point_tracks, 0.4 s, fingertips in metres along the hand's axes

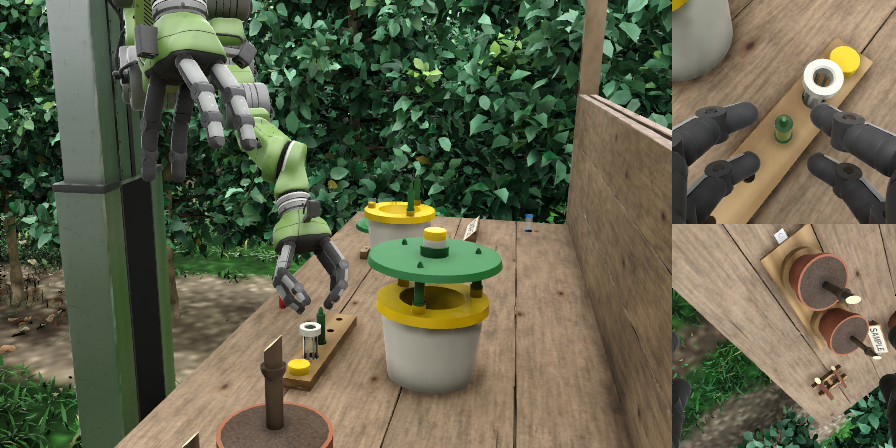R -150 -74 697, 13 99 -11, 65 -16 -74, 126, tips 18 -74 147, 18 74 147, -18 74 147, -18 -74 147. L -31 119 1030, 23 90 -38, -93 9 -36, 32, tips 18 24 146, 18 -24 146, -18 -24 146, -18 24 146. Base. Camera 453, 0 -97 -25
0: (182.8, 46.1, 0.709)
1: (163.0, 169.0, 0.751)
2: (230.6, 135.6, 0.642)
3 thumb: (0.018, -0.074, 0.147)
4 index: (0.018, 0.074, 0.147)
5 middle: (-0.018, 0.074, 0.147)
6 ring: (-0.018, -0.074, 0.147)
10: (299.6, 229.9, 1.075)
11: (300.1, 300.5, 1.021)
12: (330.9, 296.2, 1.039)
13 thumb: (0.018, 0.024, 0.146)
14 index: (0.018, -0.024, 0.146)
15 middle: (-0.018, -0.024, 0.146)
16 ring: (-0.018, 0.024, 0.146)
base: (0.000, 0.000, 0.000)

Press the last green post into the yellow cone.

0: (182.9, 45.5, 0.710)
1: (163.1, 168.4, 0.751)
2: (230.7, 134.9, 0.642)
10: (300.8, 250.7, 1.084)
11: (300.9, 321.8, 1.030)
12: (331.6, 317.2, 1.048)
13 thumb: (0.019, 0.024, 0.146)
16 ring: (-0.018, 0.023, 0.146)
